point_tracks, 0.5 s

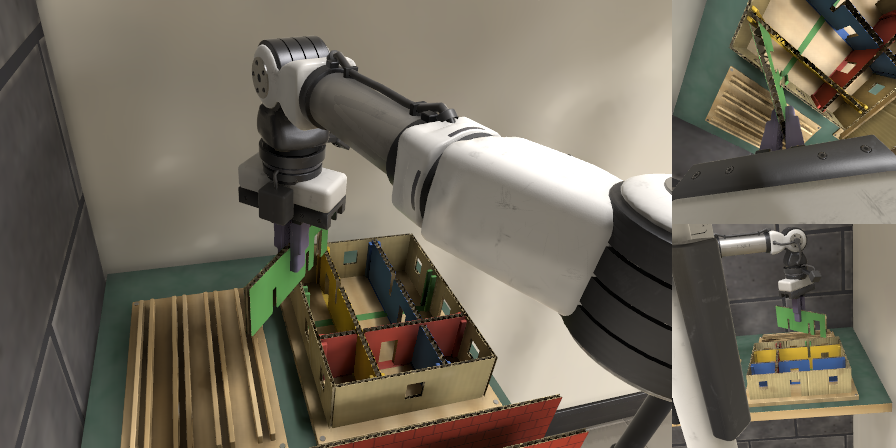R -54 41 610, -6 83 56, 90 28 -33, 6. Base. Camera 521, 6 -83 -55
0: (291.4, 168.5, 0.543)
1: (280.9, 253.7, 0.615)
2: (299.9, 260.3, 0.606)
base: (0.000, 0.000, 0.000)

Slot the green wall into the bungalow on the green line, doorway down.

0: (369.6, 159.8, 0.583)
1: (359.8, 239.6, 0.658)
2: (366.6, 248.3, 0.642)
